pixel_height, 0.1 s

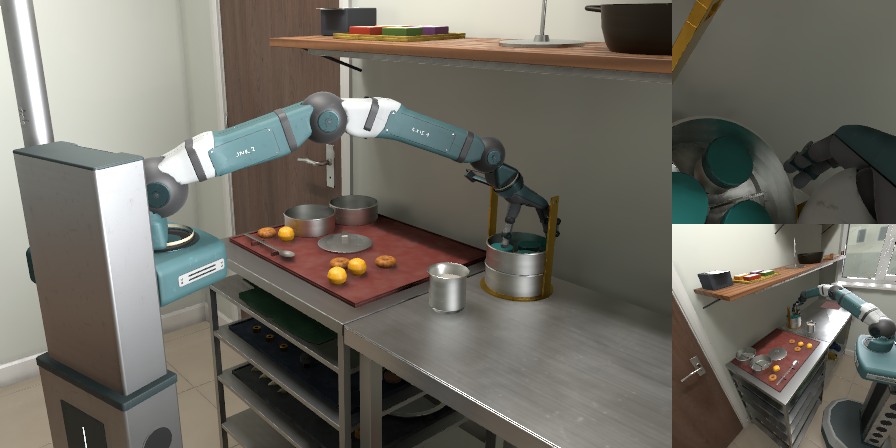R 421 505 1374, 4 100 -4, 96 -3 29, 96, tips 15 -11 123, 21 105 124, 4 100 126. Base. Camera 636, -1 32 95, 100 2 0

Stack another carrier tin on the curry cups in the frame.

R527238132500500500500t500499500i500500500m500505500 B500500500
